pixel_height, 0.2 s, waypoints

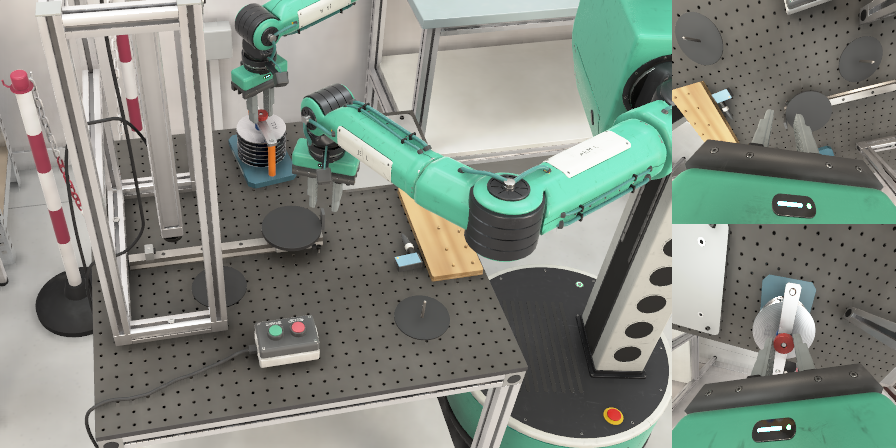R -113 1100 1407, 0 100 0, -75 0 -66, 28. L 22 1055 1098, 0 100 0, -97 0 23, 30. Base. Camera 1231, 3 71 70, 100 -4 0

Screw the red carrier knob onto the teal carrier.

R260113129500556500490 L323200176 B500500500
